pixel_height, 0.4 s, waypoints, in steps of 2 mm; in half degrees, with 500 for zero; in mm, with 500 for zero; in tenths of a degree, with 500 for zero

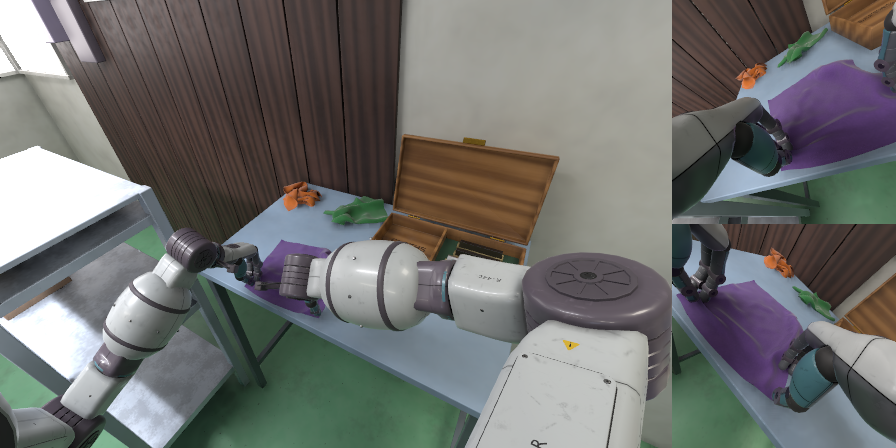R -96 681 540, 2 100 -1, 18 1 98, 34, tips 22 30 153, 30 85 155, 6 85 154. L -305 684 636, 1 100 1, -33 1 -94, 0, tips 24 -53 151, 32 -70 155, 6 -63 152. Base. Camera 1554, -5 61 79, 100 8 0

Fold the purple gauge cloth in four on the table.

R319302434500502499499i500499500m500500500 L251279434499501501500t502472487i496522490m501506497 B500500500
